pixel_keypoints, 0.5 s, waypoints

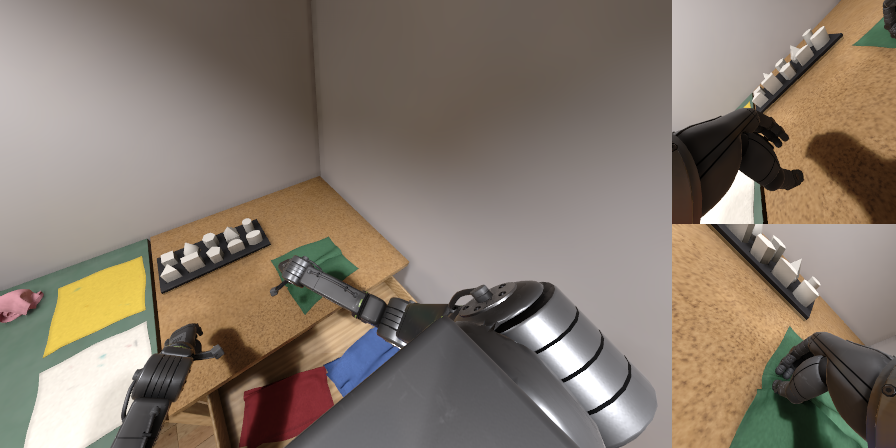R -166 195 787, 0 69 73, -54 -61 57, 8, tips 11 31 103, 17 50 104, 4 52 105, -11 48 102, -23 49 92. L -353 312 584, -5 64 77, 55 66 -51, 42, tips 13 -12 104, 17 -67 105, 3 -67 105, -11 -67 102, -23 -69 92. Base. Camera 1496, 0 -69 -72

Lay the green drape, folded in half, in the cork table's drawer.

R425568465436604464431590473t501499501i500501500m500500500r500499500l500499500 L342658500t500499500i500501500m500501500r500501500l500501500 B500500500
